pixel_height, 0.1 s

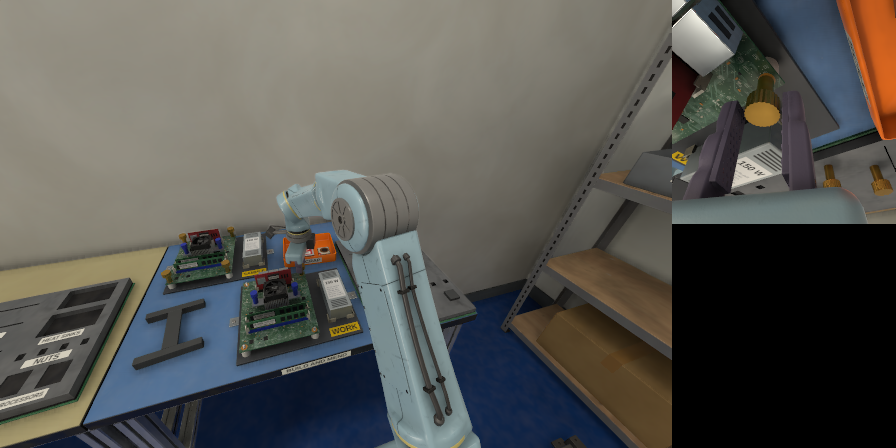R -103 478 556, 0 100 0, 9 0 100, 29. Camera 526, 0 53 85, 100 0 0

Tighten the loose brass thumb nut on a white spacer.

R298260048500445500500
